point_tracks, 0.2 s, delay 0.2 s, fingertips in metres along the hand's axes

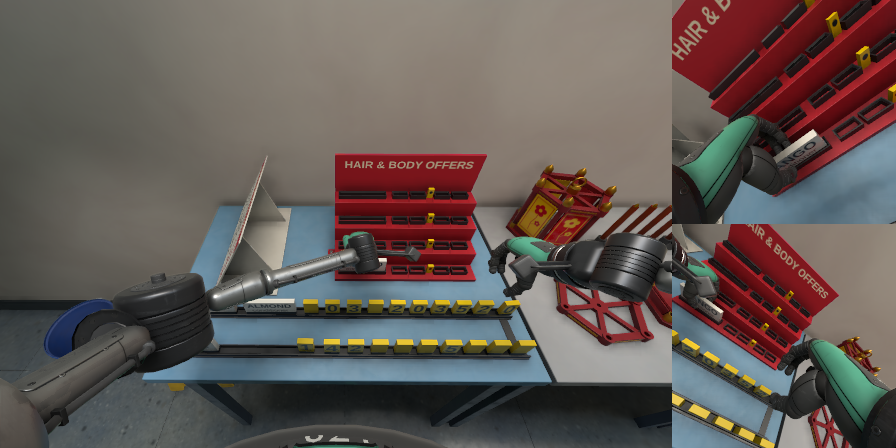R 329 109 539, 0 69 73, 0 -73 69, 35, tips 15 22 124, 23 72 125, 6 72 125, -10 40 66, -21 39 60. L 74 103 745, 1 65 76, -4 76 -65, 24, tips 15 -25 124, 23 -67 125, 6 -62 122, -10 -41 61, -22 -40 55. Base. Head 0 46. Camera 669, 0 -70 -72
0: (534.9, 238.8, 0.452)
1: (508.7, 290.9, 0.520)
2: (496.8, 266.6, 0.558)
3 thumb: (0.015, 0.022, 0.124)
4 index: (0.023, 0.072, 0.125)
5 middle: (0.006, 0.072, 0.125)
6 ring: (-0.010, 0.040, 0.066)
7 little: (-0.021, 0.039, 0.060)
10: (365.9, 233.6, 0.654)
11: (362.5, 268.0, 0.731)
12: (362.2, 254.1, 0.759)
13 thumb: (0.015, -0.025, 0.124)
14 index: (0.023, -0.067, 0.125)
15 middle: (0.006, -0.062, 0.122)
16 ring: (-0.010, -0.041, 0.061)
17 little: (-0.022, -0.040, 0.055)
base: (0.000, 0.000, 0.000)
head: (0.000, 0.799)

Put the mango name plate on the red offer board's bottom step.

0: (533.9, 238.1, 0.454)
1: (508.0, 290.2, 0.522)
2: (496.1, 266.0, 0.560)
5 middle: (0.007, 0.072, 0.125)
10: (364.9, 231.3, 0.654)
11: (361.6, 268.3, 0.726)
12: (361.1, 250.6, 0.763)
13 thumb: (0.015, -0.024, 0.124)
14 index: (0.024, -0.071, 0.126)
15 middle: (0.007, -0.083, 0.127)
16 ring: (-0.010, -0.041, 0.064)
17 little: (-0.022, -0.040, 0.058)
